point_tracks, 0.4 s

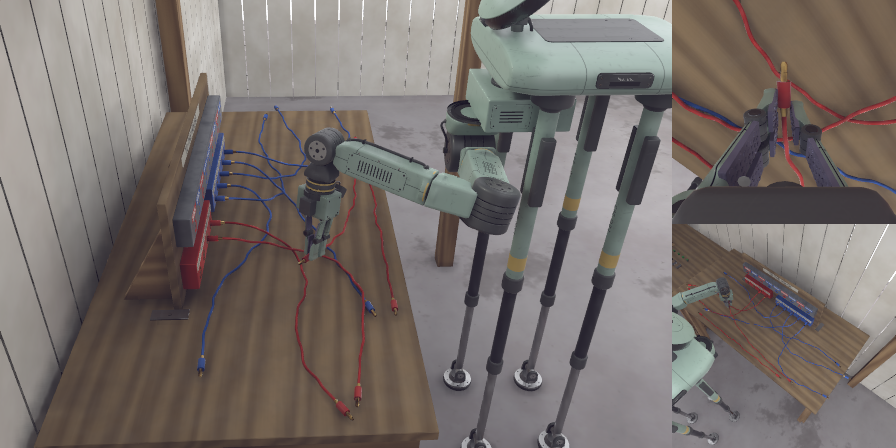R -52 56 1470, -12 89 44, -77 -36 53, 12. Base. Camera 938, 1 -83 -56
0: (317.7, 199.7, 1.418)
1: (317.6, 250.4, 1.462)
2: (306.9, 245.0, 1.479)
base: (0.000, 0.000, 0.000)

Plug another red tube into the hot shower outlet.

0: (277.9, 205.0, 1.375)
1: (272.4, 254.7, 1.426)
2: (269.6, 249.8, 1.442)
